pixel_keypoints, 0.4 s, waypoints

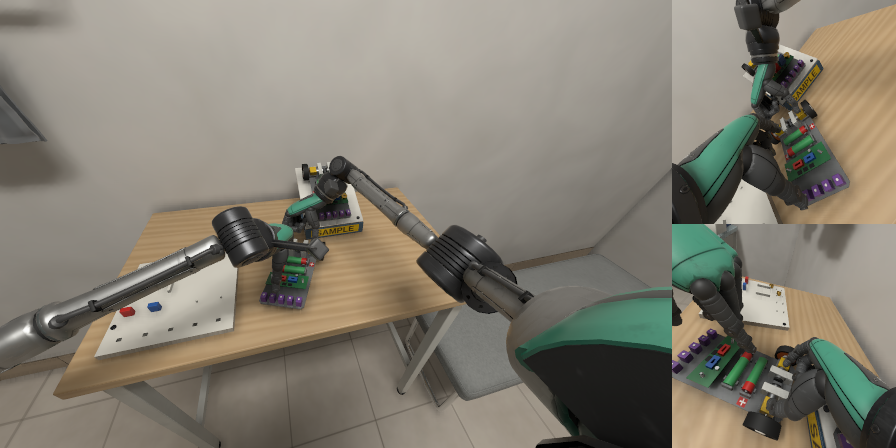R -98 46 644, -7 94 33, -99 -10 7, 36, tips 16 12 125, 15 82 125, 6 43 75, -10 40 66, -21 39 59. L -116 88 527, -8 72 69, -11 68 -72, 72, tips 15 12 123, 15 -106 124, 6 -44 74, -10 -40 66, -21 -39 60. Base. Head -24 34. Camera 1346, 4 -78 -63

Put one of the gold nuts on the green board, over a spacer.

R465464511475530509452526510t495501499i500500500m500500500r500501500l500500500 L417497505419579510433535497t500492502i500507502m500500500r500500500l500500499 B500500500 E501500
